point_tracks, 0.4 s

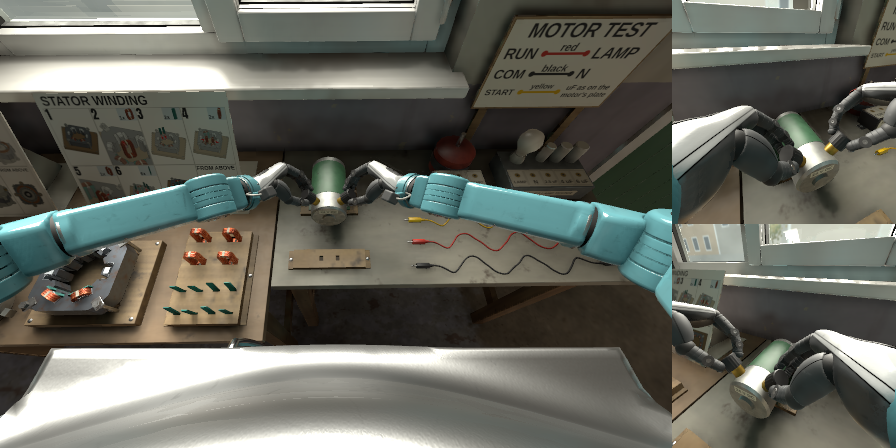R 35 -67 626, -65 39 65, -11 -90 43, 19, tips 14 30 124, 24 64 125, 7 64 125. L -70 -65 625, 64 37 67, 0 87 -49, 19, tips 14 -31 124, 24 -64 125, 6 -65 124. Base. Head 0 60. Camera 1417, 0 -50 -87
0: (391.5, 166.1, 0.548)
1: (351.6, 201.1, 0.618)
2: (349.3, 186.6, 0.635)
3: (0.014, 0.030, 0.124)
4: (0.024, 0.064, 0.125)
5: (0.007, 0.064, 0.125)
10: (261.1, 167.8, 0.545)
11: (303.9, 201.6, 0.616)
12: (304.7, 187.7, 0.635)
13: (0.014, -0.031, 0.124)
14: (0.024, -0.064, 0.125)
15: (0.006, -0.065, 0.124)
base: (0.000, 0.000, 0.000)
head: (-0.002, 1.048)

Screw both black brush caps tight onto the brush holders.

0: (390.7, 165.6, 0.548)
1: (347.6, 195.2, 0.618)
2: (352.4, 191.4, 0.636)
3: (0.018, 0.058, 0.113)
4: (0.022, 0.050, 0.120)
5: (0.006, 0.050, 0.119)
10: (261.2, 166.7, 0.546)
11: (301.6, 198.0, 0.627)
12: (307.2, 189.1, 0.625)
13: (0.019, -0.059, 0.113)
14: (0.022, -0.050, 0.120)
15: (0.006, -0.051, 0.119)
head: (0.001, 1.046)
